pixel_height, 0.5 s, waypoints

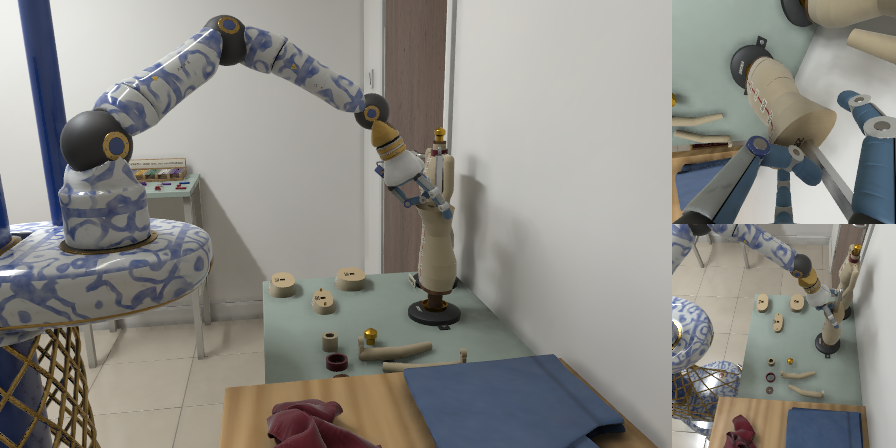R 192 292 1161, 47 88 1, 88 -47 -1, 100, tips 0 28 100, 64 36 146, -64 36 146. Base. Camera 533, 0 26 97, 100 2 0

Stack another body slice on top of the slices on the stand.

R391208249500500500499t500500500i500500500 B500500500
